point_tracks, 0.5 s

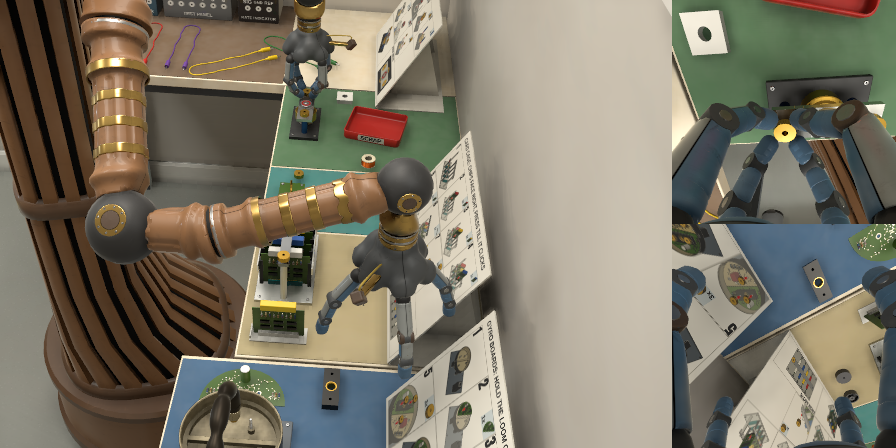R 85 155 1265, -5 74 67, -21 -66 72, 195, tips 0 -110 179, 109 0 179, 0 109 179, -109 0 179. L -75 -359 2015, -4 74 67, 62 55 -56, 25, tips 0 22 178, 22 -1 178, 0 -22 178, -22 -1 178. Base. Camera 1973, 5 -74 -67
0: (392.7, 265.2, 1.184)
1: (403.5, 367.2, 1.187)
2: (370.1, 270.1, 1.342)
3: (0.000, -0.110, 0.179)
4: (0.109, 0.000, 0.179)
5: (0.000, 0.109, 0.179)
6: (-0.109, 0.000, 0.179)
10: (307.6, 47.9, 1.935)
11: (311.8, 92.0, 2.003)
12: (301.7, 84.4, 2.028)
13: (0.000, 0.022, 0.178)
14: (0.022, -0.001, 0.178)
15: (0.000, -0.022, 0.178)
16: (-0.022, -0.001, 0.178)
base: (0.000, 0.000, 0.000)

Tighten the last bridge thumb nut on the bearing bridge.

0: (392.8, 265.5, 1.184)
1: (403.6, 367.4, 1.187)
2: (370.2, 270.3, 1.342)
10: (307.4, 48.0, 1.935)
11: (315.3, 88.7, 2.016)
12: (297.5, 88.1, 2.014)
13: (0.000, 0.023, 0.178)
14: (0.024, 0.000, 0.179)
15: (0.000, -0.024, 0.179)
16: (-0.024, 0.000, 0.178)
